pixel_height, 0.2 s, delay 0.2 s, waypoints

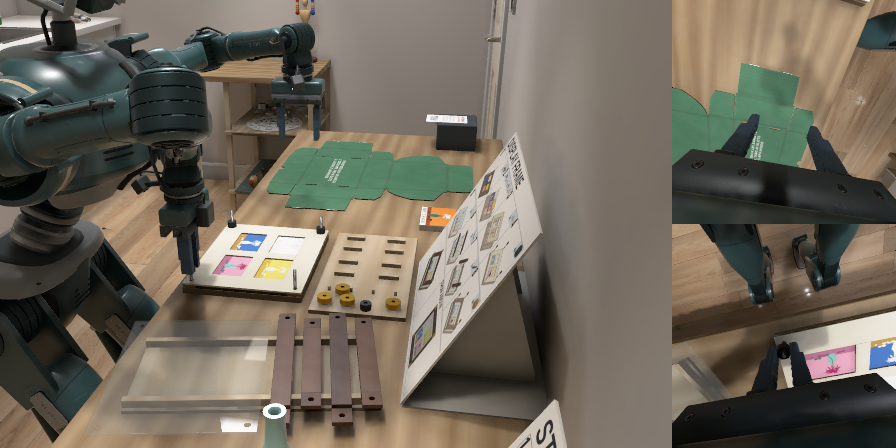R -249 536 1056, 0 100 0, 17 0 99, 17. L -82 432 1492, 0 100 0, -99 0 17, 67. Base. Camera 588, 0 40 92, 100 0 0

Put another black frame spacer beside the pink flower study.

R190268043499500500491 L298132157
